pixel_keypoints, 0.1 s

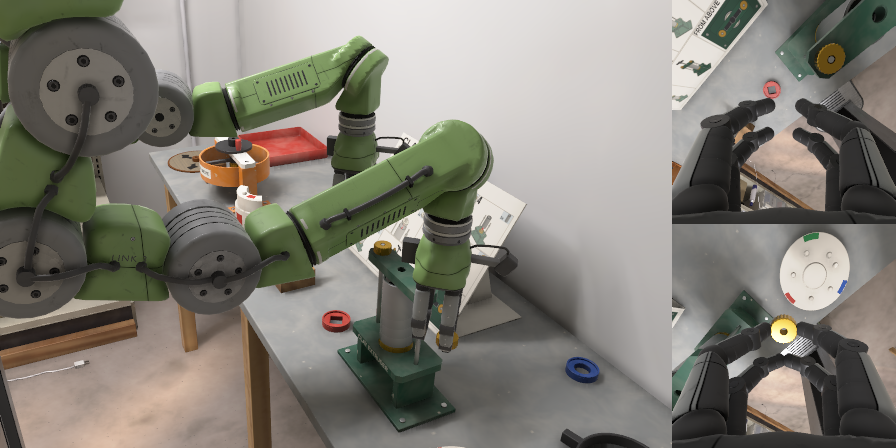R 134 146 865, -2 89 46, -28 44 -85, 23, tips 19 -19 146, 18 20 147, -18 6 141, -18 -6 142. L 31 -18 1100, -2 89 45, -29 43 -86, 20, tips 19 19 146, 18 -17 146, -18 -19 146, -18 18 146. Base. Camera 756, 2 -89 -46

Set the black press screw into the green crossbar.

R606544500599650493596667507t500518493i499475490m500490495r500509496 L507383530504486526507470531t500501500i500496501m500498500r500503501 B500500500
